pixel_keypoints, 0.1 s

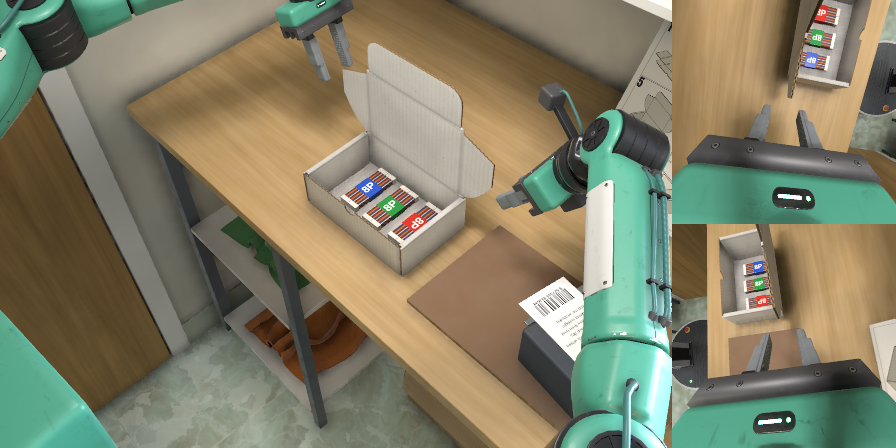R 247 -45 1016, -34 18 92, 74 -55 38, 38. L -3 -255 1205, 32 79 53, -74 55 -38, 38. Base. Camera 909, -9 -65 -76

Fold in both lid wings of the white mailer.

R712403515646453514672422512 L480169486493288487517263486 B500500500
